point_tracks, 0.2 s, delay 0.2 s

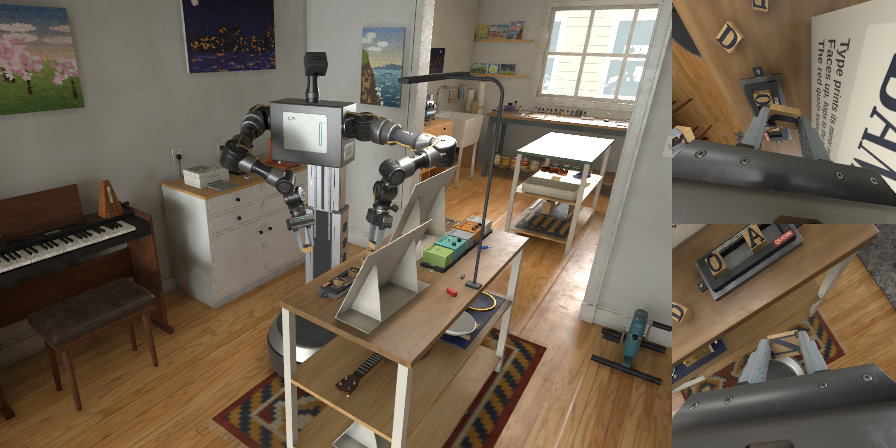R -124 85 1887, 25 97 -4, -84 19 -51, 41. L 152 69 1761, -17 94 29, 49 33 -80, 41. Base. Camera 893, 1 -93 -38
0: (298.3, 215.6, 1.892)
1: (311.6, 241.7, 1.903)
2: (299.0, 244.8, 1.872)
10: (379.7, 211.4, 1.727)
11: (378.1, 243.4, 1.737)
12: (369.4, 237.8, 1.786)
base: (0.000, 0.000, 0.000)

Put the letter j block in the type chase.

0: (298.3, 215.6, 1.892)
1: (310.6, 241.9, 1.900)
2: (300.0, 244.5, 1.874)
10: (359.5, 224.7, 1.734)
11: (362.0, 255.3, 1.758)
12: (352.4, 251.2, 1.791)
